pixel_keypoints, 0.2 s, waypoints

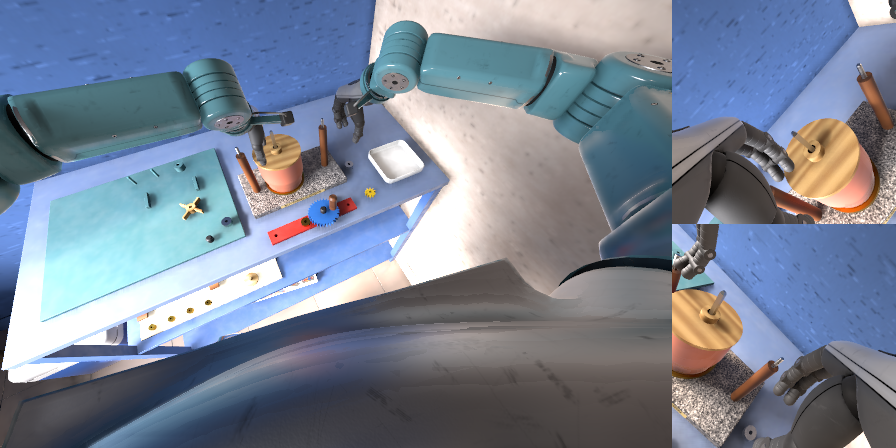R 31 -226 557, 0 47 88, -49 -77 41, 45, tips 15 17 124, 24 77 125, 7 77 125. L -174 -171 537, 0 48 88, 28 84 -46, 46, tips 15 -16 124, 23 -77 125, 7 -77 126. Base. Camera 625, 0 -47 -88

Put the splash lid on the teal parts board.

R515267474520362476504335482t500499500i500501500m500501500 L413279584431366573428342564t500500500i500500500m500500500 B500500500
